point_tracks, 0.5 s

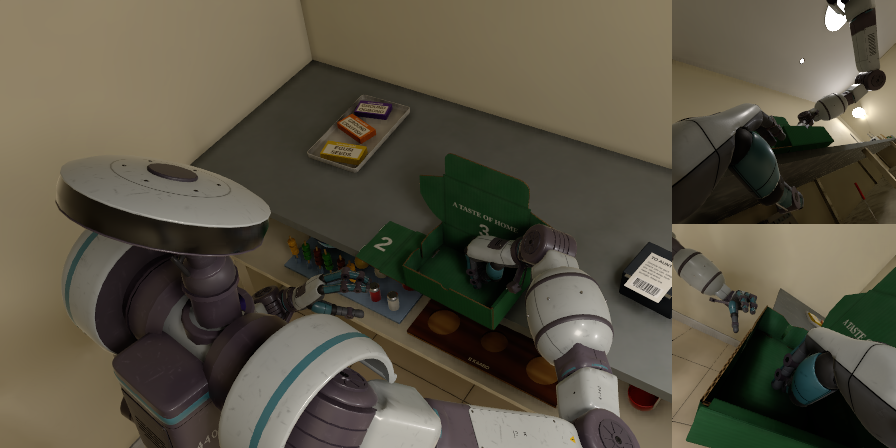R 330 126 1694, 2 60 80, -69 -57 44, 0, tips 19 63 147, 35 55 152, 4 66 153. L 57 184 1804, 99 16 -2, -9 66 74, 94, tips 22 -2 153, 30 -116 155, 6 -116 155. Base. Camera 2215, -15 -69 -71
0: (487.4, 248.5, 1.598)
1: (483.2, 281.1, 1.690)
2: (476.3, 275.8, 1.698)
3: (0.019, 0.063, 0.147)
4: (0.035, 0.055, 0.152)
5: (0.004, 0.066, 0.153)
10: (309.6, 290.9, 1.806)
11: (355.9, 312.3, 1.846)
12: (361.2, 284.6, 1.762)
13: (0.022, -0.002, 0.153)
14: (0.030, -0.116, 0.155)
15: (0.006, -0.116, 0.155)
base: (0.000, 0.000, 0.000)

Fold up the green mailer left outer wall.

0: (487.8, 251.8, 1.604)
1: (483.8, 284.6, 1.695)
2: (477.0, 279.3, 1.704)
3: (0.021, 0.064, 0.147)
4: (0.031, 0.056, 0.152)
5: (0.005, 0.063, 0.153)
10: (325.1, 292.9, 1.838)
11: (371.3, 311.4, 1.876)
12: (375.6, 284.5, 1.796)
13: (0.022, -0.004, 0.154)
14: (0.030, -0.115, 0.155)
15: (0.006, -0.112, 0.155)
